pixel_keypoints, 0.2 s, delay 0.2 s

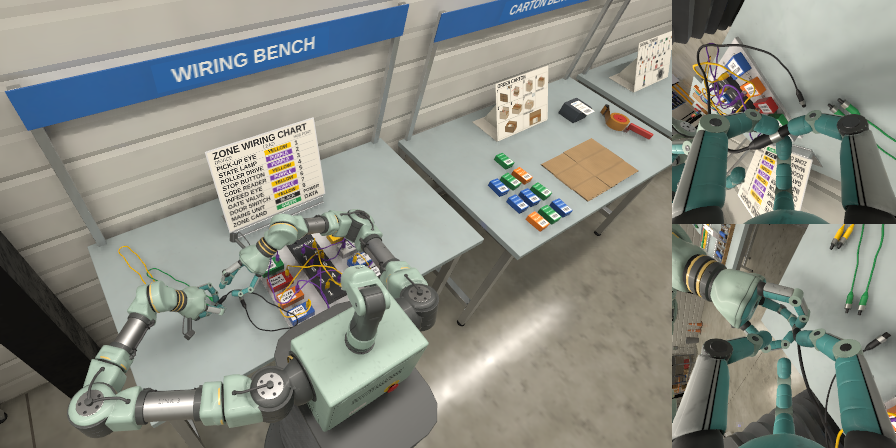R -313 181 1244, -69 70 17, 46 25 85, 33, tips 0 -25 146, 21 12 146, -21 13 147. L -358 249 1288, 47 25 85, -70 69 19, 13, tips 0 14 131, 13 -8 131, -13 -8 131. Base. Camera 1332, 9 -63 -77

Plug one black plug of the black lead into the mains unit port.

R417560510385599514395601508i500500500m500500499 L352615500380624499385617501t500499499i484502490m515503490 B500500500
